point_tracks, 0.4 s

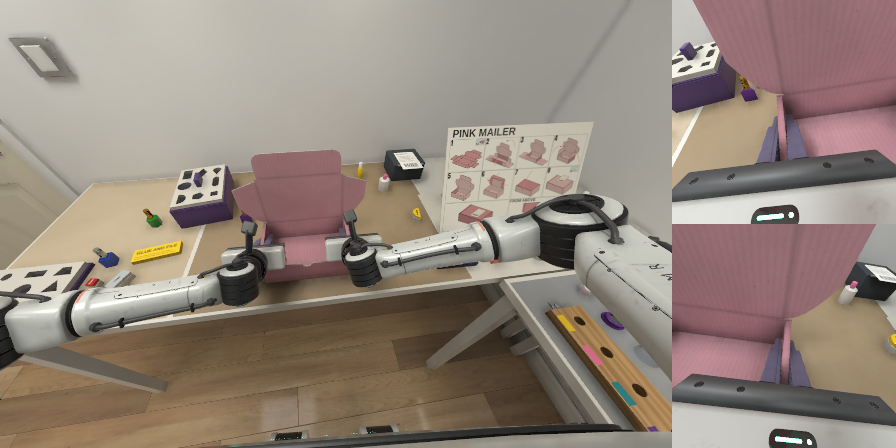R 27 24 665, -10 -21 97, 99 -8 8, 9. L -196 45 642, -10 -23 97, 99 -8 9, 10. Base. Head -3 47. Camera 1323, 0 -69 -73
0: (350.7, 243.2, 0.548)
1: (339.1, 231.6, 0.664)
2: (349.0, 230.7, 0.666)
10: (257.0, 253.8, 0.526)
11: (272.0, 238.1, 0.643)
12: (261.5, 239.0, 0.641)
base: (0.000, 0.000, 0.000)
head: (-0.054, 0.819)

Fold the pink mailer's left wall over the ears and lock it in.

0: (350.4, 249.4, 0.565)
1: (339.3, 235.1, 0.679)
2: (348.2, 234.3, 0.681)
10: (260.3, 259.7, 0.546)
11: (273.9, 242.9, 0.663)
12: (264.4, 243.6, 0.661)
head: (-0.052, 0.820)
